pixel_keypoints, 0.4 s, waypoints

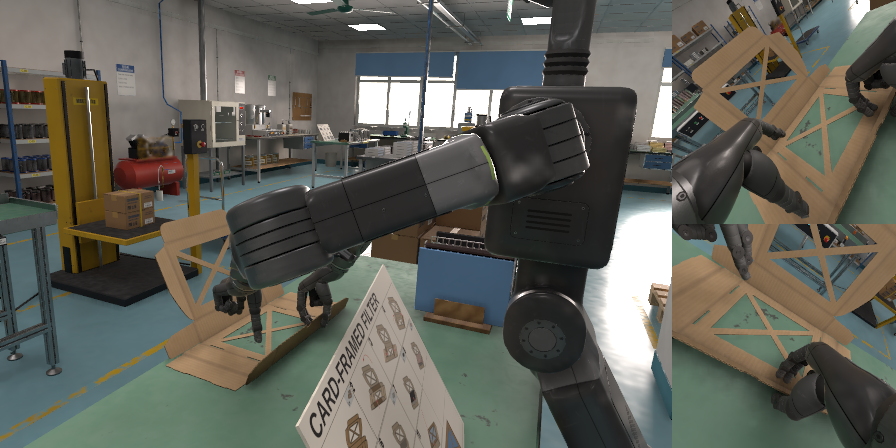R -45 223 1096, 7 100 5, -86 3 51, 22, tips 15 28 125, 23 65 126, 6 65 126, -10 40 66, -22 39 60. L -183 199 964, -2 93 37, 55 32 -77, 96, tips 15 12 123, 23 -101 126, 6 -106 125, -10 -40 66, -21 -39 60. Base. Camera 502, 4 -97 -23

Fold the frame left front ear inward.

R475569501487647501470645504t500500500i501500500m500500500r500500500l500500500 L403566481425665474389639460t500500500i500496498m500500500r500500500l500500500 B500500500
